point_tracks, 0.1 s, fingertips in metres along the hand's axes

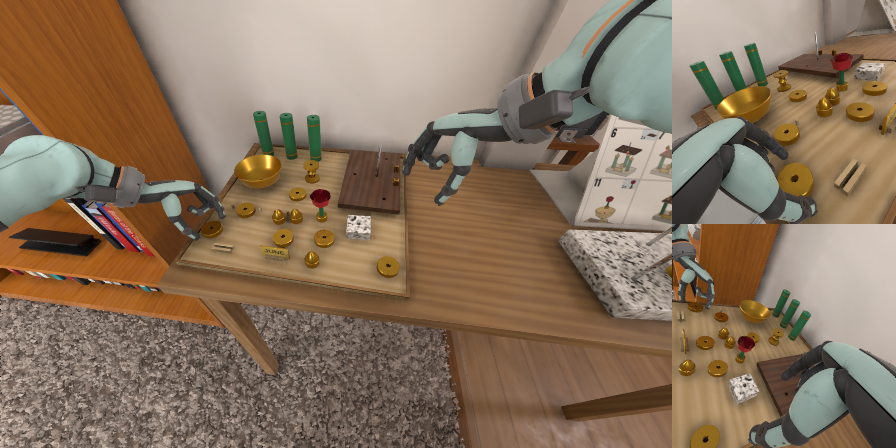R 120 -58 339, -29 74 61, -45 -67 60, 37, tips 13 5 105, 13 74 106, 5 37 63. L -240 -1 466, 44 77 47, -49 64 -59, 32, tips 13 -8 105, 13 -69 105, 5 -37 62. Base. Head 0 21. Camera 371, 0 -68 -74
0: (479.5, 86.2, 0.266)
1: (437.5, 192.9, 0.322)
2: (409.8, 169.2, 0.356)
3 thumb: (0.013, 0.005, 0.105)
4 index: (0.013, 0.074, 0.106)
5 middle: (0.005, 0.037, 0.063)
10: (158.0, 166.5, 0.410)
11: (195.7, 231.5, 0.451)
12: (217.8, 213.8, 0.481)
13 thumb: (0.013, -0.008, 0.105)
14 index: (0.013, -0.069, 0.105)
15 middle: (0.005, -0.037, 0.062)
base: (0.000, 0.000, 0.000)
head: (-0.001, 0.374)

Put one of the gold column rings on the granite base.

0: (466.1, 128.9, 0.288)
1: (423.1, 221.7, 0.340)
2: (399.4, 196.1, 0.375)
3 thumb: (0.013, 0.004, 0.105)
4 index: (0.013, 0.074, 0.105)
5 middle: (0.005, 0.036, 0.063)
10: (160.5, 170.8, 0.416)
11: (198.7, 233.5, 0.459)
12: (218.1, 217.8, 0.486)
13 thumb: (0.013, -0.012, 0.105)
14 index: (0.013, -0.064, 0.105)
